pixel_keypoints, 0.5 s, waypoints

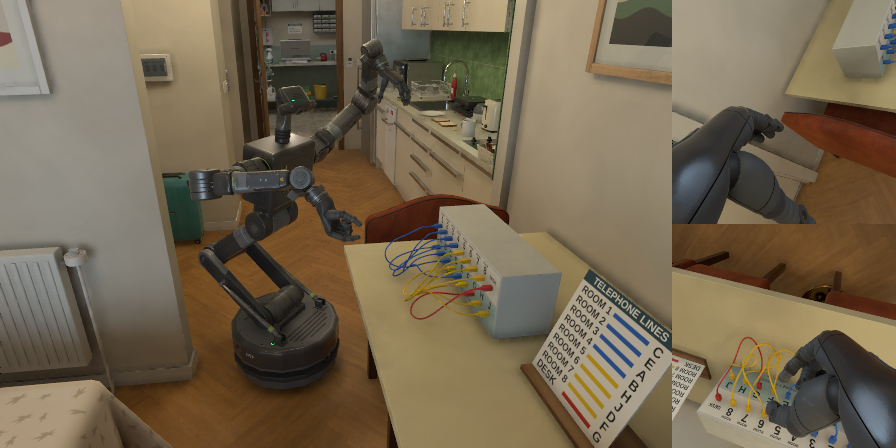R 59 17 1290, 90 25 -35, -11 92 38, 13, tips 15 27 124, 15 67 125, 7 44 74, -10 40 66, -21 39 60. L 229 -498 1846, 2 91 40, -85 -20 49, 96, tips 15 12 123, 21 -106 124, 4 -106 125, -13 -107 122, -28 -104 102. Base. Camera 1557, -2 -92 -40

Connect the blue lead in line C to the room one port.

done
